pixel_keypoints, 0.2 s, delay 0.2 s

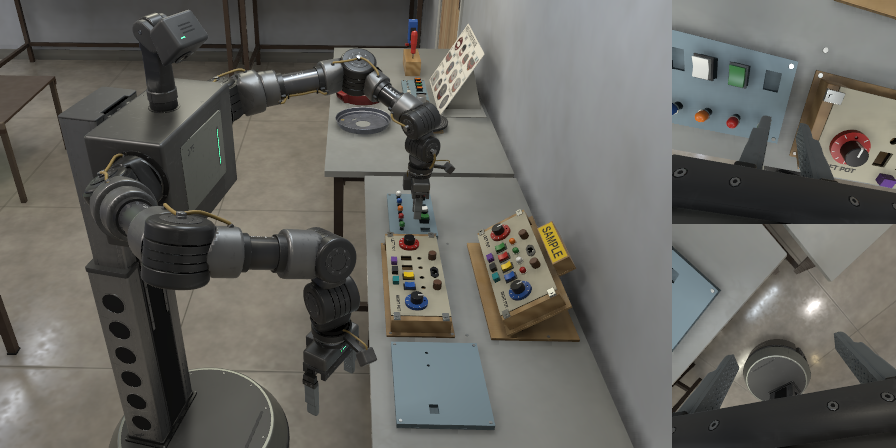R -7 296 1179, 0 84 54, -54 45 -71, 110. L 232 -36 1852, -1 84 54, -2 54 -84, 30. Camera 1069, 0 -84 -54

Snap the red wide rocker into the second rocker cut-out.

R495667500514708500475775500 L585395556583454555581442554
